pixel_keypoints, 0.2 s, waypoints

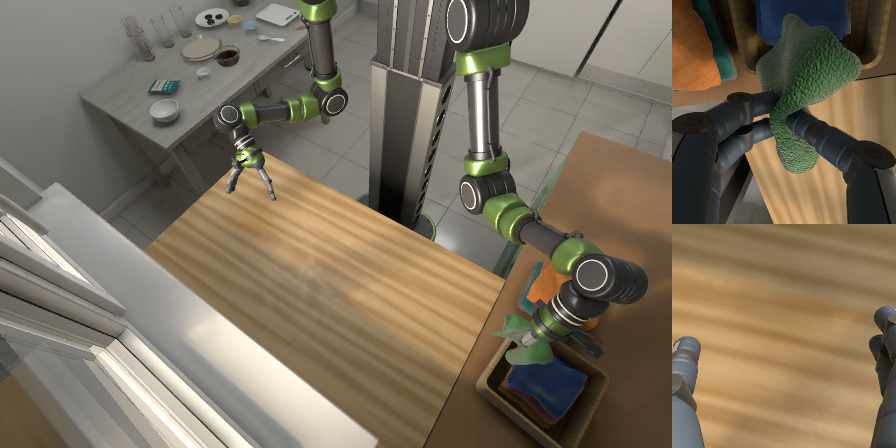R -273 -103 1124, -8 88 46, -96 -19 19, 126, tips 0 -75 146, 12 74 147, -12 74 147. L 427 227 744, 21 43 88, -78 61 -11, 4, tips 0 9 143, 12 -11 145, -12 -12 145. Base. Camera 1833, -7 -53 -85

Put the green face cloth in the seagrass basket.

R414397501436457500395445500t500500500i500499500m500499500 L756660472728675479733667479t500484492i500513495m500513495 B500500500
